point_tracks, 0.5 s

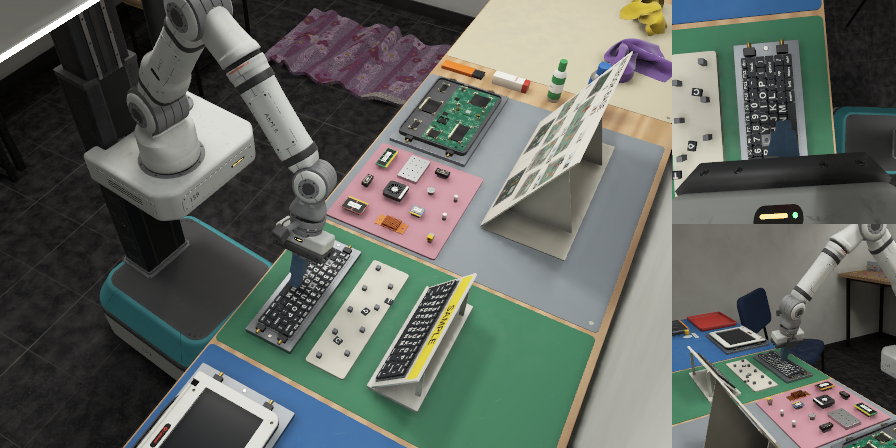R -80 113 1320, -18 86 47, -87 -37 34, 0. Camera 1085, -1 -67 -74
0: (304.9, 228.1, 1.263)
1: (299.6, 280.9, 1.316)
2: (291.2, 277.0, 1.323)

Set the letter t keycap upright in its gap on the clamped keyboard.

0: (321.7, 225.0, 1.242)
1: (330.8, 278.3, 1.298)
2: (311.3, 277.1, 1.301)
